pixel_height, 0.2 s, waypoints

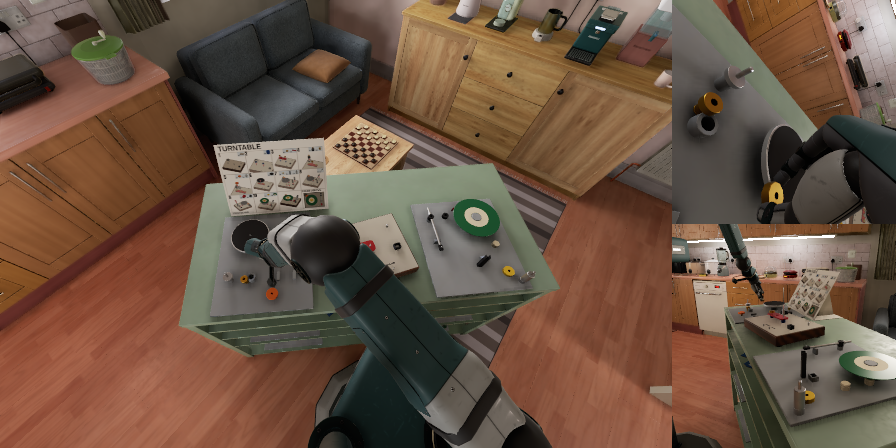R -236 846 419, 12 93 35, -94 -1 35, 11, tips 15 28 124, 15 64 126, 7 44 66. Base. Head 32 58. Camera 943, 0 85 53, 100 0 0

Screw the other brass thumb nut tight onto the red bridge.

R279247107500501499489t500509498i501491497m500501497 B500500500 E501500
